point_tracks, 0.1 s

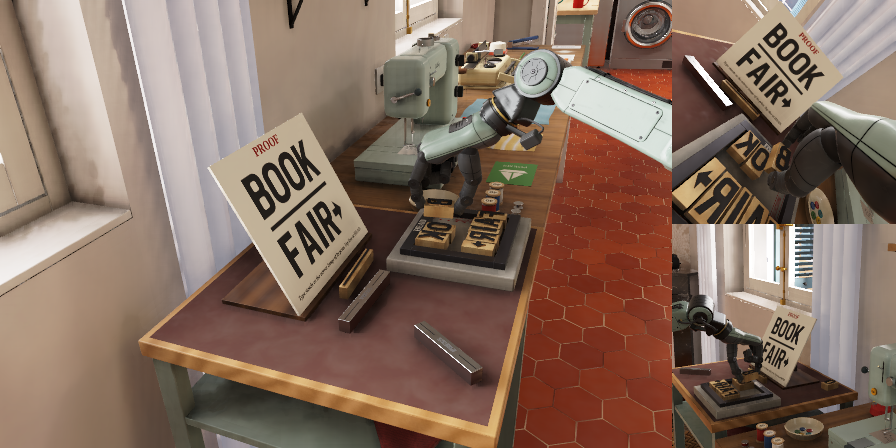R 177 -38 958, -4 82 57, -97 -16 17, 29, tips 19 22 149, 20 86 150, 8 54 76, -13 51 68. Base. Camera 484, -6 -90 -44
0: (448.2, 138.3, 0.889)
1: (451.8, 203.4, 0.954)
2: (423.3, 199.0, 0.962)
3: (0.019, 0.022, 0.149)
4: (0.020, 0.086, 0.150)
5: (0.008, 0.054, 0.076)
6: (-0.013, 0.051, 0.068)
base: (0.000, 0.000, 0.000)

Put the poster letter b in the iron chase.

0: (452.6, 132.9, 0.916)
1: (454.7, 195.7, 0.981)
2: (436.0, 192.2, 0.991)
3: (0.020, 0.035, 0.147)
4: (0.021, 0.073, 0.148)
